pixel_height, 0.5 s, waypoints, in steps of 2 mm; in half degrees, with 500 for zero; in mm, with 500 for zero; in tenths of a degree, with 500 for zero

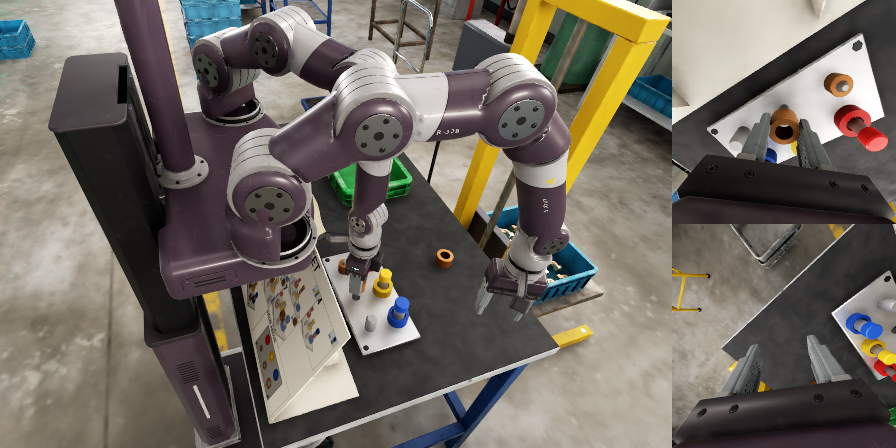R 364 680 461, 0 100 -1, -98 1 18, 63. L 96 786 597, 1 100 0, 38 0 93, 37. Base. Camera 1660, 4 70 71, 100 -5 0

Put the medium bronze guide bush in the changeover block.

R497308490 L357284431500500500490 B500500500
